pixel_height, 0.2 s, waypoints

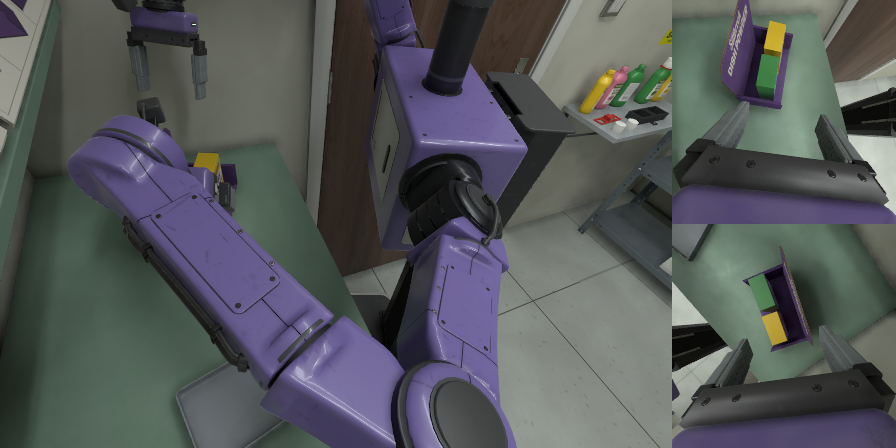R -270 333 616, -3 95 -31, -100 0 10, 94. L -176 385 379, -5 79 61, 100 0 8, 94. Base. Camera 616, 7 74 67, 100 -10 0

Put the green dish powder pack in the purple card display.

done
